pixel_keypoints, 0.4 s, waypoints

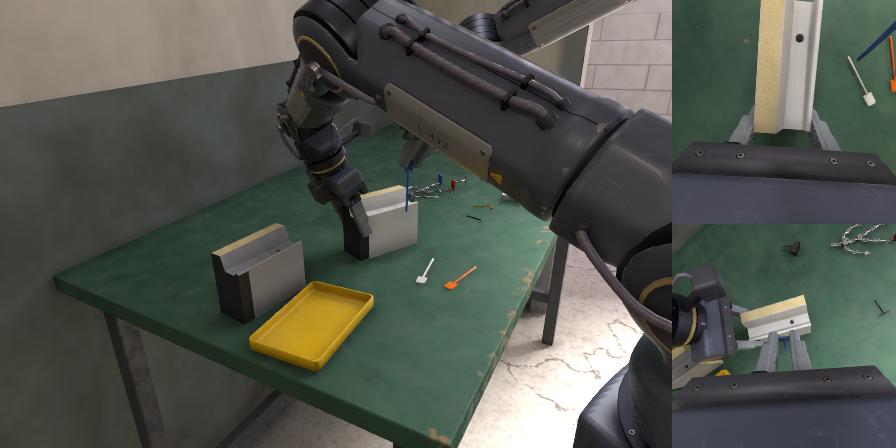R 126 -108 798, -28 54 80, 93 -7 37, 14. L 35 -1 858, 37 76 53, 51 32 -80, 56. Camera 405, -5 -92 -40

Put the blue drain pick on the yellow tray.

R608347433573447421585451408 L493416500528507505508489496
